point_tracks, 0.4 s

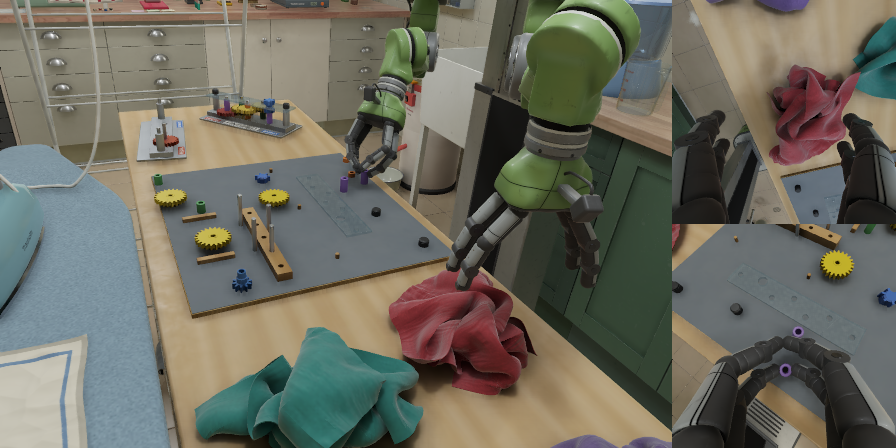R 54 -114 1014, -34 94 -3, -85 -29 44, 0, tips 18 -7 146, 18 6 146, -18 15 147, -18 -12 146. L 216 53 597, -4 87 49, -99 1 -10, 126, tips 18 74 147, 18 -74 147, -18 -74 147, -18 74 147. Base. Camera 454, 4 -87 -49
0: (382.6, 109.4, 1.018)
1: (366.7, 167.0, 1.010)
2: (357.9, 164.5, 1.019)
3: (0.018, -0.007, 0.146)
4: (0.018, 0.006, 0.146)
5: (-0.018, 0.015, 0.147)
6: (-0.018, -0.012, 0.146)
10: (545.3, 174.7, 0.538)
11: (459.3, 269.7, 0.590)
12: (579.0, 267.6, 0.605)
13: (0.018, 0.074, 0.147)
14: (0.018, -0.074, 0.147)
15: (-0.018, -0.074, 0.147)
16: (-0.018, 0.074, 0.147)
base: (0.000, 0.000, 0.000)

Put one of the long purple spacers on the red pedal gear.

0: (371.1, 93.7, 1.011)
1: (353.9, 151.4, 1.004)
2: (345.1, 148.9, 1.013)
3: (0.018, -0.005, 0.145)
4: (0.018, 0.003, 0.144)
5: (-0.018, 0.009, 0.145)
6: (-0.018, -0.006, 0.144)
10: (545.2, 174.5, 0.538)
11: (459.2, 269.5, 0.590)
12: (578.9, 267.4, 0.605)
